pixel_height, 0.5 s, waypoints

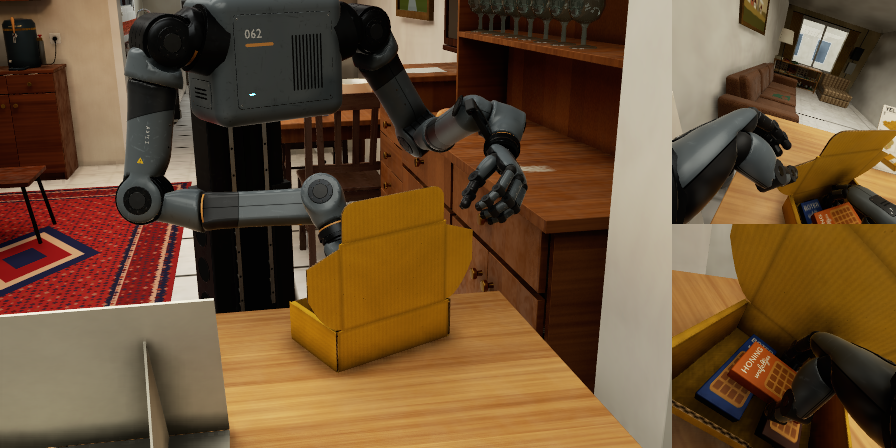R 39 542 1183, 1 100 0, 54 0 -84, 58, tips 17 9 124, 27 83 125, 6 83 124, -16 82 121. L 231 359 1227, -66 62 -43, -53 2 85, 25, tips 17 -26 124, 25 -68 124, 6 -68 125, -15 -68 121. Base. Camera 589, -1 30 95, 100 3 0

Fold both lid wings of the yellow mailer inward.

R365314048500500500506t500498500i500504500m500504500r500505500 L475202231500500500501t500500500i500499501r499499500 B500500500
